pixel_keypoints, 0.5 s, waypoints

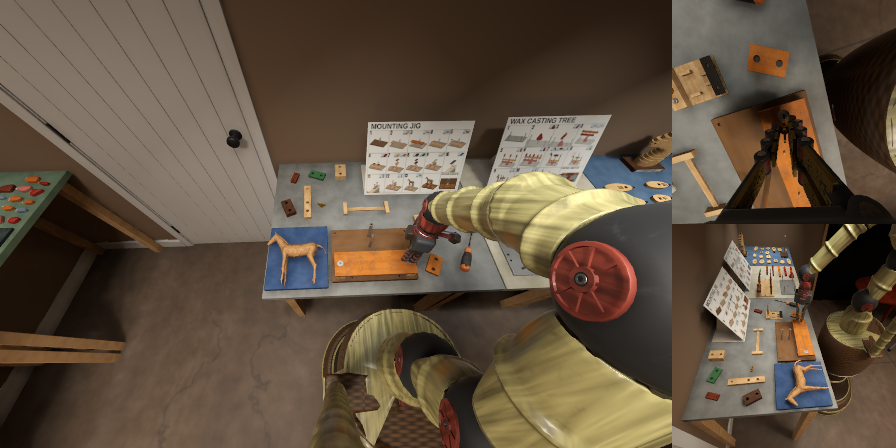R 251 107 767, 1 52 85, -22 83 -51, 12. Base. Head 0 58. Camera 802, 0 -52 -85

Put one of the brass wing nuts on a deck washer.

R585522502574541499573550506 B500500500
